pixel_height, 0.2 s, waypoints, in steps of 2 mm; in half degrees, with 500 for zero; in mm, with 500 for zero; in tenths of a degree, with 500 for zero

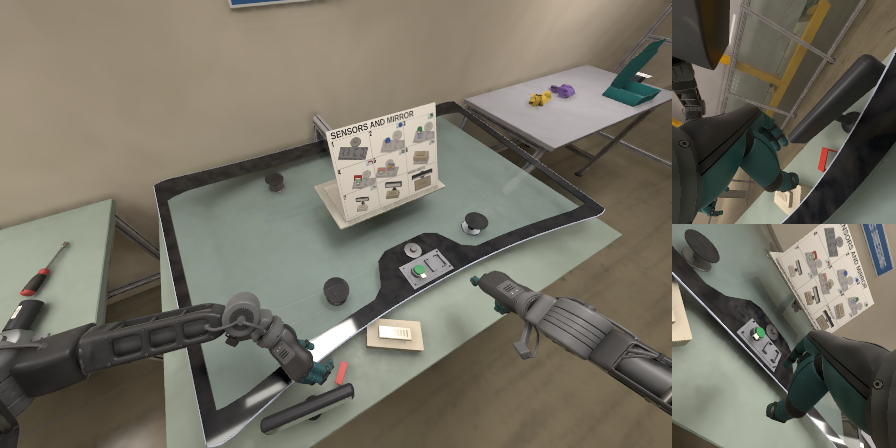R 404 596 209, 32 93 17, -46 -1 89, 41, tips 15 8 124, 15 85 125, 6 43 74, -10 40 66. L -49 635 67, 51 85 16, -52 15 84, 44, tips 15 -17 124, 21 -76 125, 4 -77 125, -13 -77 122. Base. Camera 1654, 0 80 60, 100 0 0

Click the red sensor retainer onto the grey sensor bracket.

R485294529500500500501t499499500i500501500m500500500r500500500 L309382504498514497500t500500500i500500500r500500500 B500500500
